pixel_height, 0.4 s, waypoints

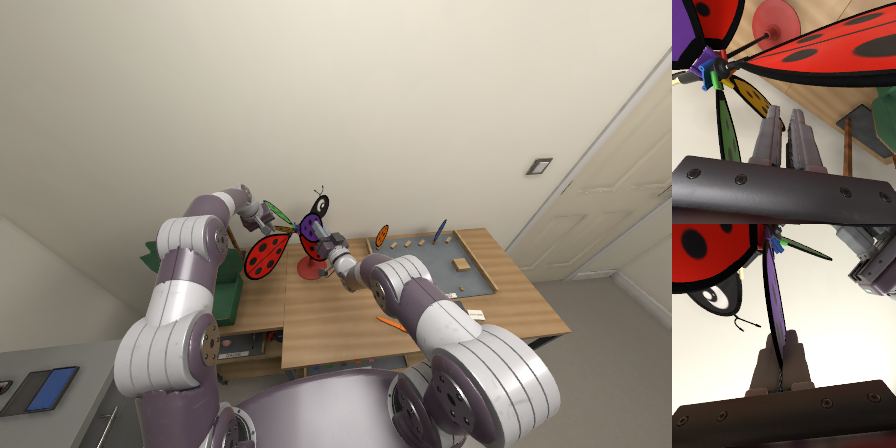R -61 536 548, -51 -12 85, -75 -42 -51, 7. L -247 592 589, 15 93 35, -87 29 -41, 12. Base. Camera 940, 0 69 72, 100 0 0

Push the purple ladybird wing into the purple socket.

R319228392505499507523 L269228348 B500500500
